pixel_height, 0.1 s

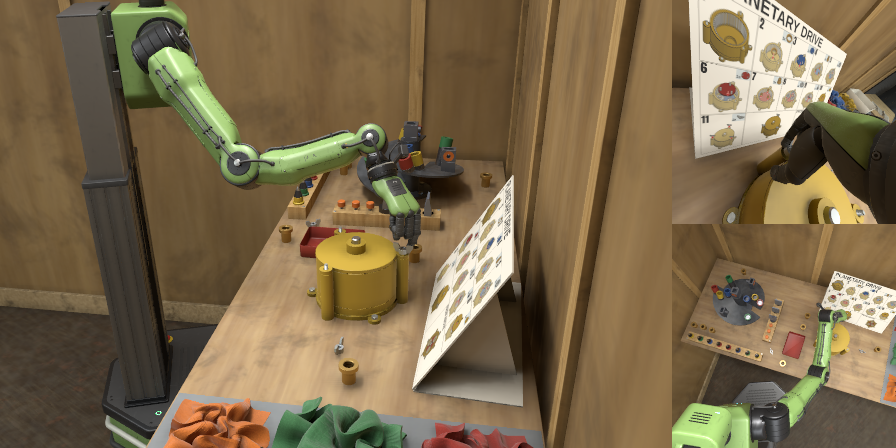R 132 643 1242, 0 100 0, 49 0 -87, 20, tips 15 20 124, 15 68 124, 6 43 74, -10 40 66. Base. Camera 782, -1 44 90, 100 2 0

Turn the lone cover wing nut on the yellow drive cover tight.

R398243138500510500502t500499500i500505501m499500500r500500500
